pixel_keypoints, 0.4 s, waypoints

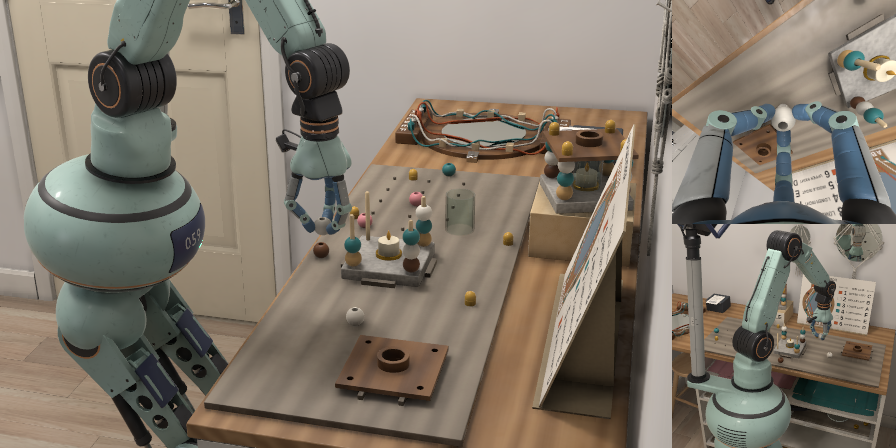R -21 -2 1658, 3 91 41, 97 -12 20, 23, tips 0 -20 146, 17 9 145, -17 9 145. Base. Camera 1640, -3 -91 -42

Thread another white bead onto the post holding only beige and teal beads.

R513347559506448559522445557t500510495i488493494m513493493
